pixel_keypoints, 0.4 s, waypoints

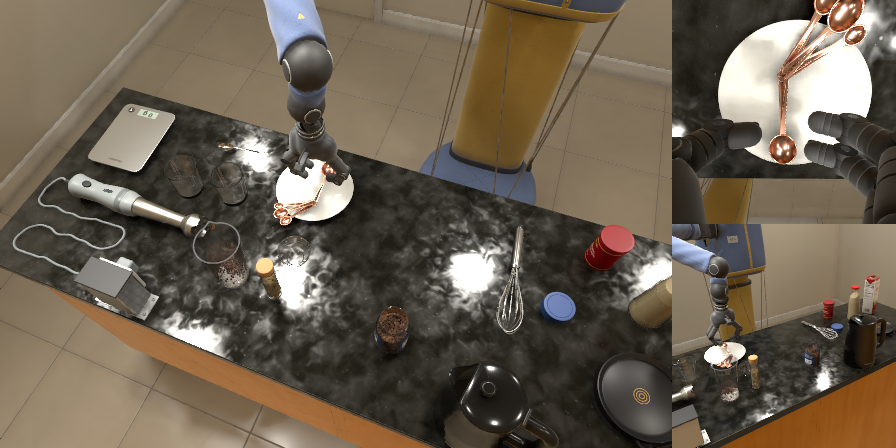R -42 -121 1185, 6 44 89, -91 -35 23, 41, tips 0 -32 160, 15 31 162, -15 31 161. Camera 1032, -4 -51 -86

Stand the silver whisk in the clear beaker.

R477383500514443489451410511t500442517i500555517m500555518
